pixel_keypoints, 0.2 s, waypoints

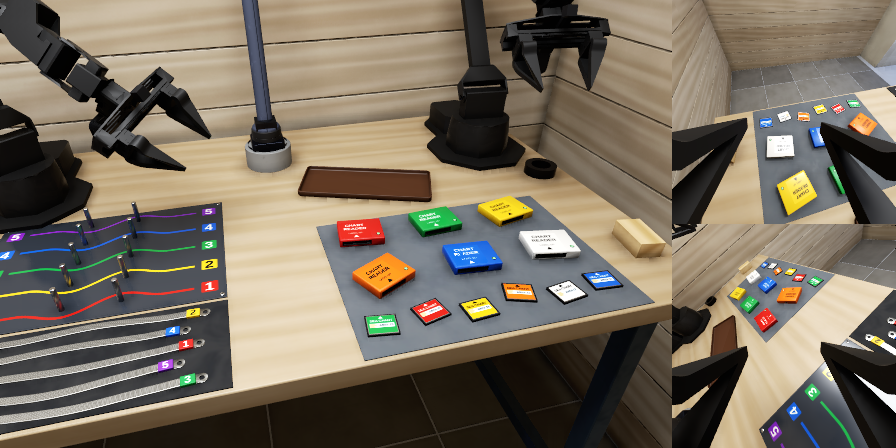R -209 -108 680, 79 56 25, -37 77 -52, 66. L 332 -204 690, -1 94 -35, -100 2 7, 66. Camera 1261, -2 -84 -55

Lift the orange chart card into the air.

L712195500697292500753289500
